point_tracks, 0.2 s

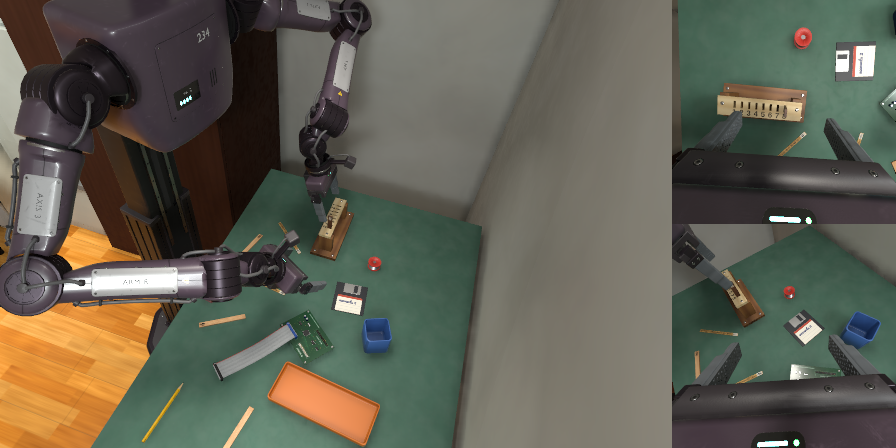R -75 104 1048, 46 8 88, 68 60 -41, 110. L -20 -57 1253, 18 70 69, -30 70 -64, 103. Base. Camera 1077, 7 -66 -75
0: (272.9, 267.8, 0.942)
1: (285.1, 249.8, 1.075)
2: (321.5, 285.8, 1.022)
10: (319.0, 168.7, 1.171)
11: (320.9, 218.0, 1.213)
12: (334.6, 188.1, 1.293)
base: (0.000, 0.000, 0.000)

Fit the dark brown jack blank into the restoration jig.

0: (272.9, 268.0, 0.942)
1: (285.2, 250.0, 1.075)
2: (321.6, 285.9, 1.022)
10: (320.0, 178.0, 1.191)
11: (323.5, 221.9, 1.244)
12: (333.6, 200.1, 1.302)
